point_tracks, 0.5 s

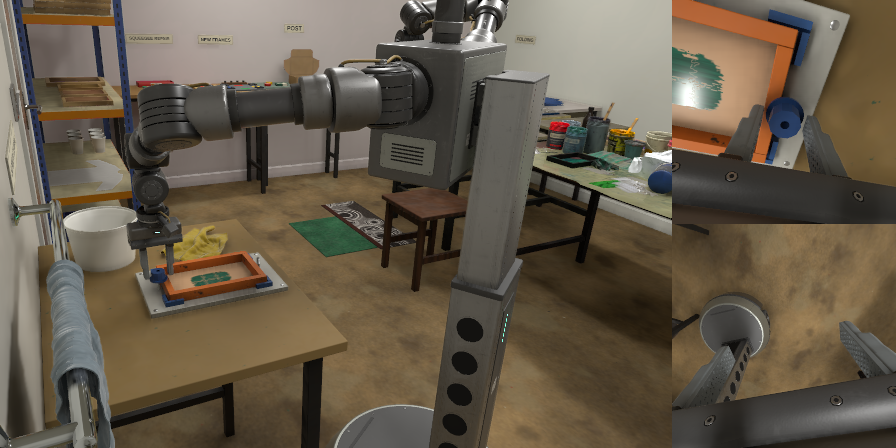R 219 -375 1758, -4 93 37, 49 -31 82, 110. L -410 109 1243, -4 93 38, -88 15 -46, 42. Base. Camera 643, 4 -93 -37
0: (405.5, 70.0, 1.713)
1: (394.1, 110.8, 1.705)
2: (409.5, 105.5, 1.811)
10: (152.8, 221.9, 1.198)
11: (143.2, 272.7, 1.229)
12: (171.1, 267.6, 1.258)
base: (0.000, 0.000, 0.000)

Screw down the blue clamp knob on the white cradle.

0: (405.5, 70.0, 1.713)
1: (394.1, 110.8, 1.705)
2: (409.6, 105.5, 1.811)
10: (152.9, 221.9, 1.199)
11: (155.1, 276.5, 1.215)
12: (159.2, 264.2, 1.272)
